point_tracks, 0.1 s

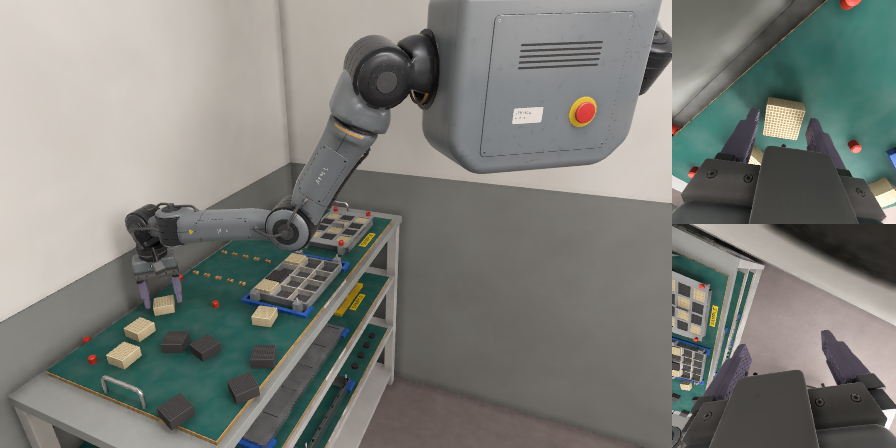R 395 -345 1355, 3 91 41, 98 -10 15, 94. L -430 186 1099, 3 91 41, 95 -15 28, 63. Base. Camera 656, -3 -91 -41
0: (467.8, 69.4, 1.305)
1: (446.4, 111.7, 1.346)
2: (481.3, 109.6, 1.364)
10: (152.8, 255.2, 1.050)
11: (179.7, 294.4, 1.111)
12: (144.4, 301.1, 1.088)
base: (0.000, 0.000, 0.000)

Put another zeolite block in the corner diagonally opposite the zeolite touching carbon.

0: (467.7, 69.4, 1.306)
1: (446.3, 111.8, 1.347)
2: (481.2, 109.6, 1.364)
10: (152.7, 255.8, 1.050)
11: (175.1, 295.9, 1.108)
12: (149.1, 300.8, 1.091)
base: (0.000, 0.000, 0.001)
